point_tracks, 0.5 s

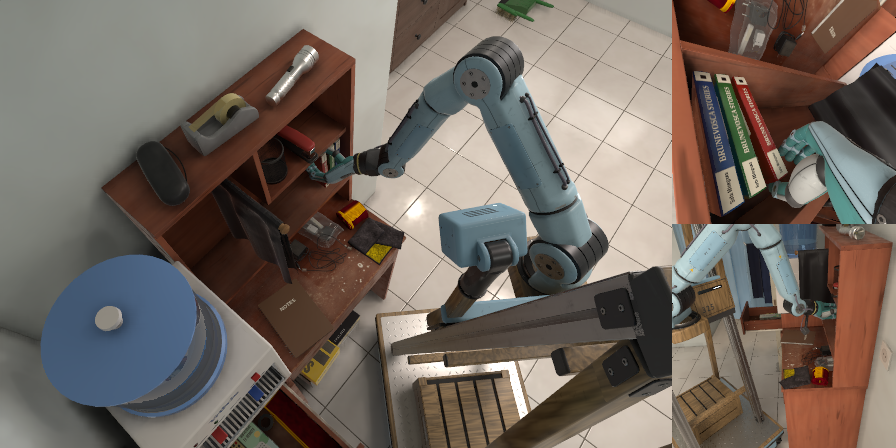R -58 -194 1258, -76 -57 31, -49 82 29, 35, tips 14 21 124, 21 71 125, 4 71 125, -12 71 122, -28 73 109. Camera 1357, -2 -46 -89
0: (346.9, 178.4, 1.221)
1: (319.7, 148.0, 1.250)
2: (310.6, 164.3, 1.266)
3: (0.014, 0.021, 0.124)
4: (0.021, 0.071, 0.125)
5: (0.004, 0.071, 0.125)
6: (-0.012, 0.071, 0.122)
7: (-0.028, 0.073, 0.109)

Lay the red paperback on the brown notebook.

0: (339.2, 182.2, 1.203)
1: (311.5, 151.7, 1.233)
2: (303.0, 167.4, 1.248)
3: (0.016, 0.024, 0.124)
5: (0.004, 0.070, 0.125)
7: (-0.028, 0.074, 0.109)
